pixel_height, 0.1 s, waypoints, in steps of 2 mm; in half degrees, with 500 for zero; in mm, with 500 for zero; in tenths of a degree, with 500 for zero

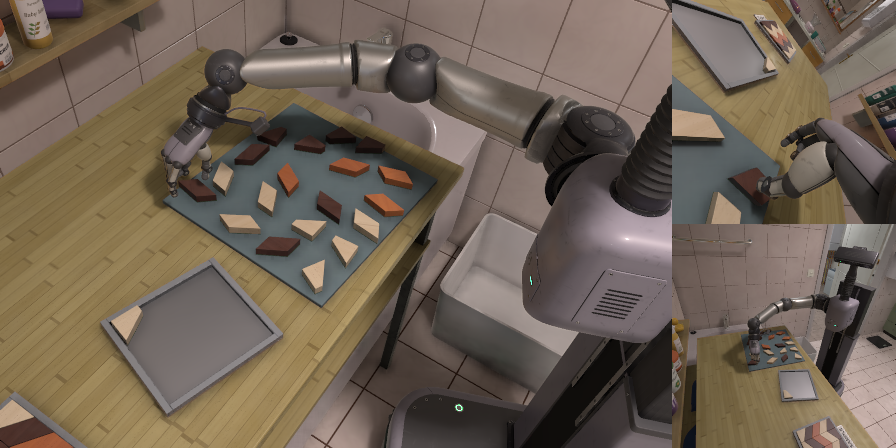R -188 757 746, -2 100 1, -70 -1 -71, 33, tips 13 8 105, 13 70 105, 5 37 62, -9 34 55. Base. Camera 1618, 6 75 66, 100 -8 0

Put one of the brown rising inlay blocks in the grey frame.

R197177422498499497499t500500500i500500500m500500499r500500498 B500500500
